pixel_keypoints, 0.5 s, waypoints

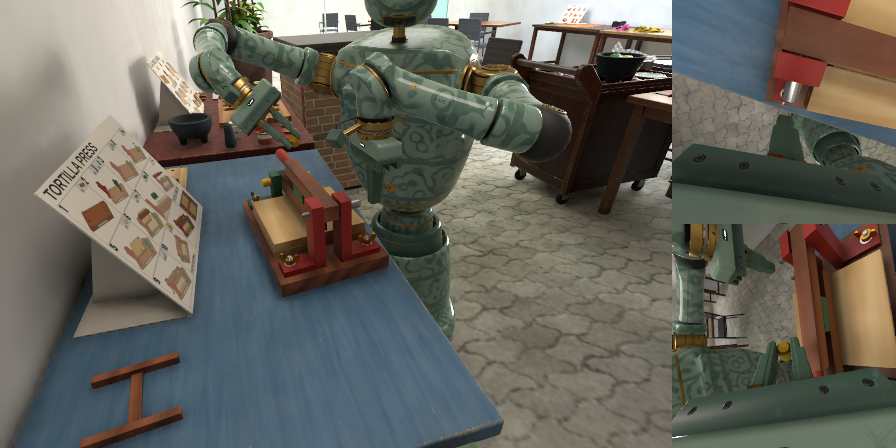R -95 -183 826, 76 63 16, -64 77 1, 18. L 73 -53 740, 4 86 51, -38 -46 80, 0. Base. Camera 483, -3 -86 -51

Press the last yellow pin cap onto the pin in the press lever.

R394351380446404336442415355 L538366500534454500539461500 B500500500
